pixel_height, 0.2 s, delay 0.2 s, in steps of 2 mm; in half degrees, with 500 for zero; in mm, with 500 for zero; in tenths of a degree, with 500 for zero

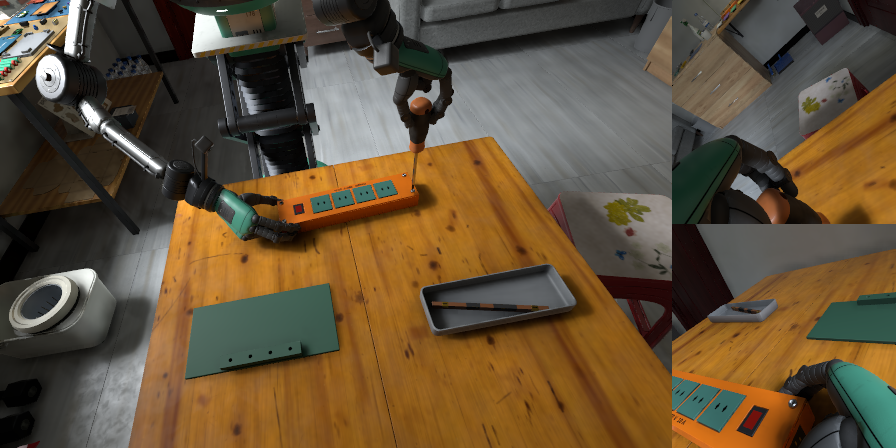R -161 532 477, 76 55 34, 40 1 -91, 68, tips 15 7 125, 24 91 125, 6 90 125, -10 43 56, -22 42 51. L 104 337 498, 2 100 10, -97 4 -23, 23, tips 17 -29 124, 24 -65 125, 6 -68 126, -10 -43 56, -21 -38 54. Base. Camera 1237, -8 77 64, 99 10 0

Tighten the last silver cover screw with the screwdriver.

R285214353500500500485t503529496i499484500m500484498r500499500l500500500 L419120446500500500485t500474491i498512496m500516494r500500500l501500500 B500500500
